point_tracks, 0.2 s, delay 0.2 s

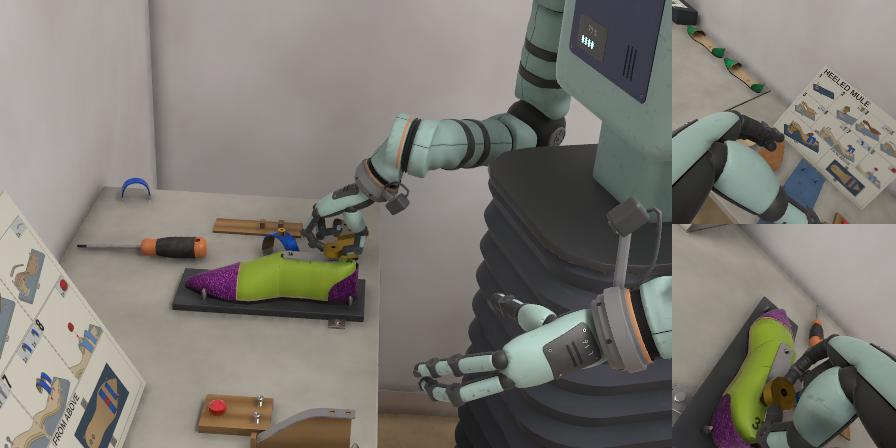R -4 42 1379, -4 89 46, -97 -15 19, 13, tips 14 22 91, 14 56 91, 5 38 53. L 107 94 800, -60 -5 80, 68 -56 47, 81, tips 13 10 103, 18 -89 104, 3 -89 105. Base. Camera 769, 5 -88 -47
0: (336.0, 176.2, 1.323)
1: (343.5, 254.3, 1.376)
2: (321.2, 250.7, 1.382)
3: (0.014, 0.022, 0.091)
4: (0.014, 0.056, 0.091)
5: (0.005, 0.038, 0.053)
10: (579.7, 360.1, 0.704)
11: (500.3, 300.1, 0.824)
12: (425.4, 375.3, 0.776)
13: (0.013, 0.010, 0.103)
14: (0.018, -0.089, 0.104)
15: (0.003, -0.089, 0.105)
base: (0.000, 0.000, 0.000)

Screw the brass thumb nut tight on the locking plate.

0: (335.7, 176.1, 1.323)
1: (344.3, 255.0, 1.374)
2: (319.6, 249.2, 1.385)
3: (0.014, 0.018, 0.091)
4: (0.014, 0.060, 0.091)
5: (0.005, 0.037, 0.053)
10: (578.2, 359.4, 0.704)
11: (499.1, 299.6, 0.824)
12: (424.2, 374.8, 0.777)
